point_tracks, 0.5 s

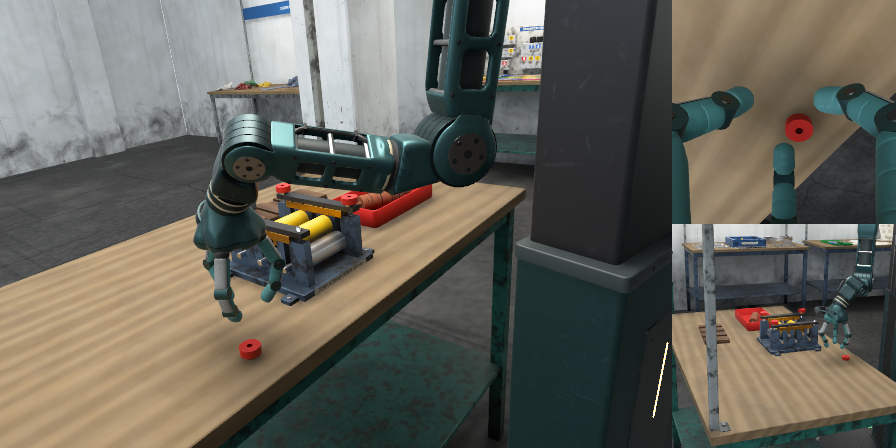R -138 111 702, 9 93 37, 78 16 -60, 52, tips 0 -34 152, 29 17 152, -30 17 153. Base. Camera 411, -9 -93 -36
0: (227.8, 223.0, 0.658)
1: (226.5, 291.9, 0.724)
2: (258.7, 304.3, 0.681)
3: (0.000, -0.034, 0.152)
4: (0.029, 0.017, 0.152)
5: (-0.030, 0.017, 0.153)
base: (0.000, 0.000, 0.000)

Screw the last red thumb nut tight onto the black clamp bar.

0: (232.8, 254.4, 0.625)
1: (230.3, 324.1, 0.690)
2: (264.9, 339.1, 0.646)
3: (0.000, -0.035, 0.152)
